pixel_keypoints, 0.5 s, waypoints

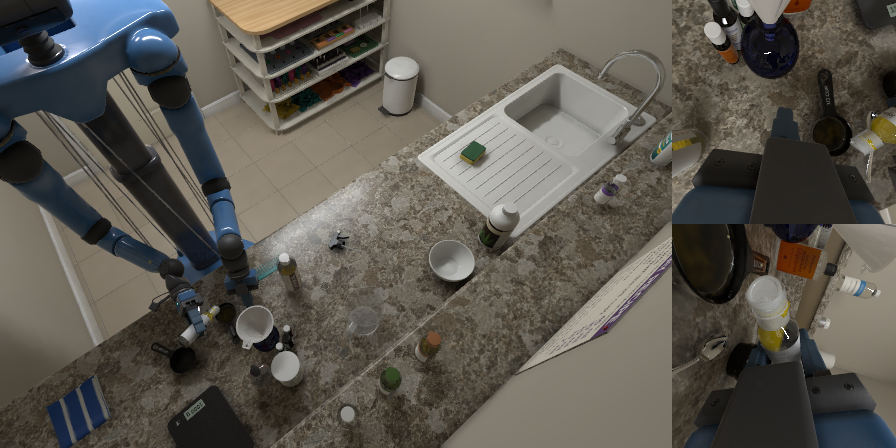R -418 328 1144, 51 80 -31, 39 -53 -75, 41. L -276 266 1202, 16 89 42, -98 21 -7, 0. Base. Camera 1215, -4 -52 -86

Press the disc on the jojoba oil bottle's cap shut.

R346605503365656505358655502 L404576500410623500419620500
